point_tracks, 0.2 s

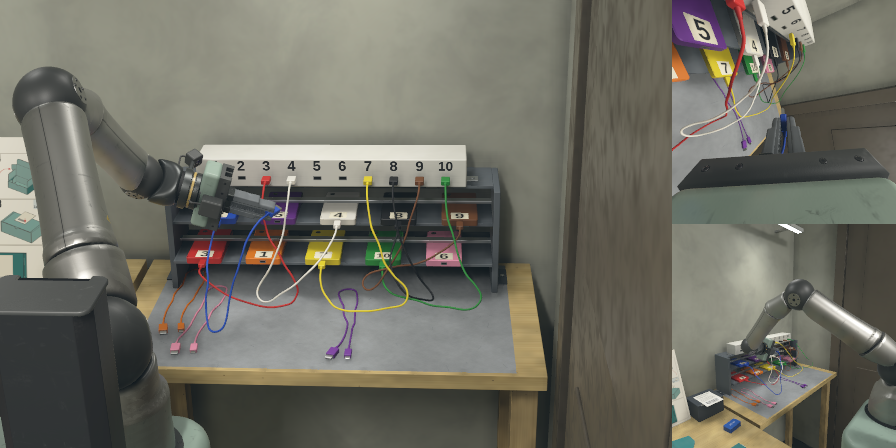R -119 -24 1933, 96 26 13, 29 -78 -56, 8. Camera 978, -3 -91 -40
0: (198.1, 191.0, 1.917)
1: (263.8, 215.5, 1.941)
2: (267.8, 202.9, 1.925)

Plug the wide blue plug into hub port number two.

0: (171.9, 199.4, 1.921)
1: (240.1, 203.1, 1.960)
2: (240.9, 192.6, 1.951)
